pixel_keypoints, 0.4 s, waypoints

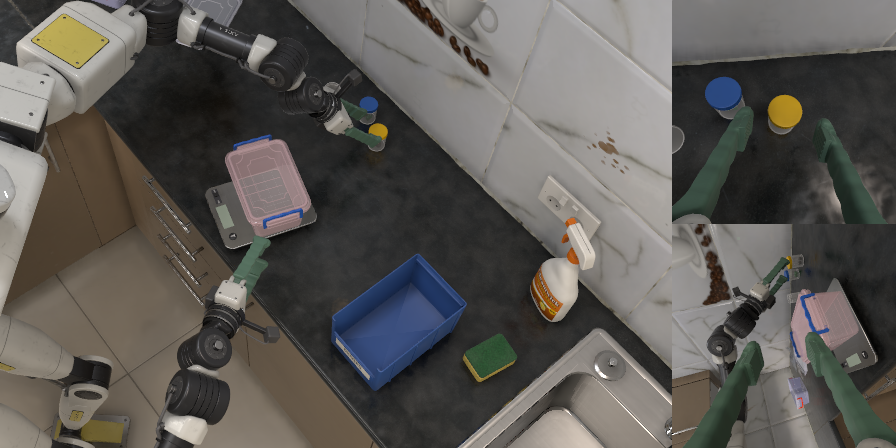R -150 60 1620, 32 -66 68, -13 68 72, 48. L 70 -225 1942, 57 17 80, 38 81 -44, 68. Camera 1646, 6 -50 -86

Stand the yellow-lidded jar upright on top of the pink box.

R398611500 L514349530548390529533348528
